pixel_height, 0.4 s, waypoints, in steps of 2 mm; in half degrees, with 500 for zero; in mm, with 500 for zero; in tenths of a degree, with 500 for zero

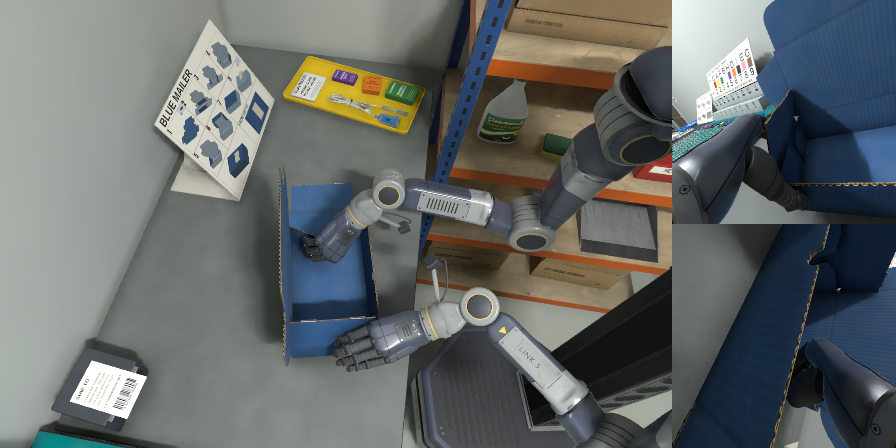R -34 935 508, -58 75 33, -36 13 -92, 0, tips 10 38 124, 20 50 125, 3 49 123, -12 48 121, -27 48 109. L 56 879 278, -53 85 7, 78 46 42, 96, tips 16 13 122, 21 -98 126, 4 -106 125, -13 -107 122, -28 -104 102. Base. Camera 1760, 1 85 52, 100 -1 0

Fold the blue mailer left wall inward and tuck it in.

R317250407499500497500t509536482i499480490m502494497r501497498l500500500 L358337441500500500488t503496501i501505501m500500500l500500501 B500500500
